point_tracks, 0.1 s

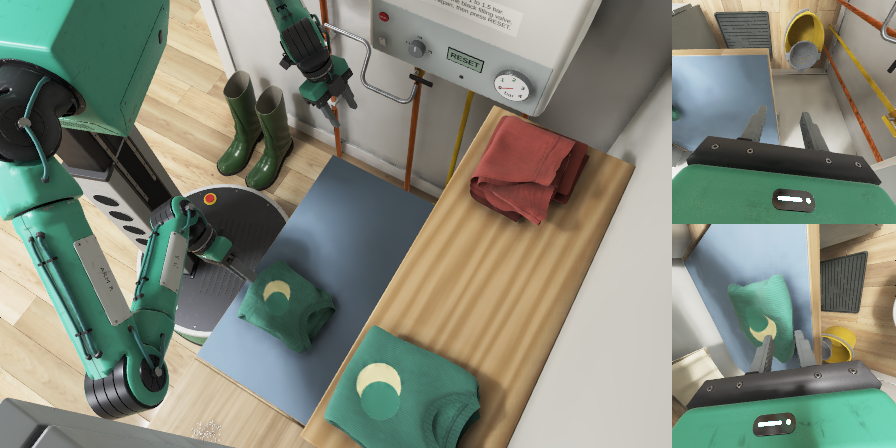R -196 112 1264, 62 60 51, -60 -6 80, 32. L 17 -253 1310, 40 56 72, 66 -73 20, 50. Base. Camera 2142, -6 -40 -91
0: (205.4, 242.3, 1.203)
1: (251.2, 275.7, 1.243)
2: (240.1, 272.6, 1.285)
10: (320.0, 72.2, 1.224)
11: (352.3, 101.3, 1.317)
12: (332.3, 122.4, 1.303)
base: (0.000, 0.000, 0.000)

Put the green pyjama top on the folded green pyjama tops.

0: (206.0, 239.1, 1.183)
1: (250.6, 274.3, 1.229)
2: (237.2, 270.1, 1.271)
10: (320.1, 72.2, 1.224)
11: (352.4, 101.3, 1.317)
12: (332.4, 122.5, 1.303)
